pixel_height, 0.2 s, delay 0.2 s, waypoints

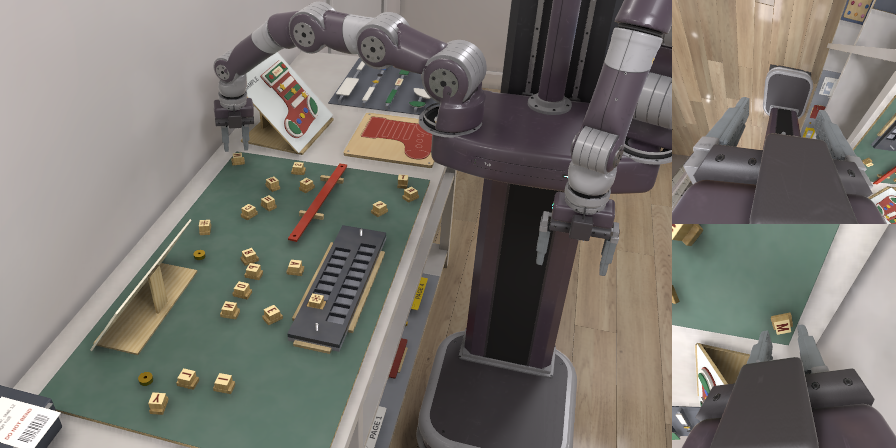R -279 927 1588, -6 100 7, -98 -5 -17, 39. L 391 802 953, 0 100 0, -95 0 31, 94. Base. Camera 991, -1 60 80, 100 2 0

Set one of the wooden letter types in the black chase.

R235145059499500500500 L571259189500500500500 B500500500
